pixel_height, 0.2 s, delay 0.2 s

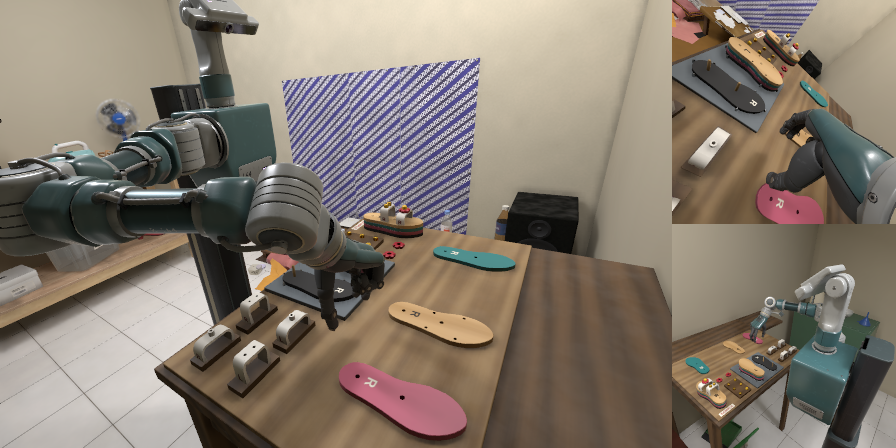R -8 303 399, 3 100 0, 56 -1 83, 64, tips 15 7 124, 24 86 125, 7 86 126, -10 41 64, -22 40 58. Base. Camera 390, -3 39 92, 100 9 0

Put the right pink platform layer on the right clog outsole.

R380359065500500501501t500500500i500500500m500500500r500499501l501499502
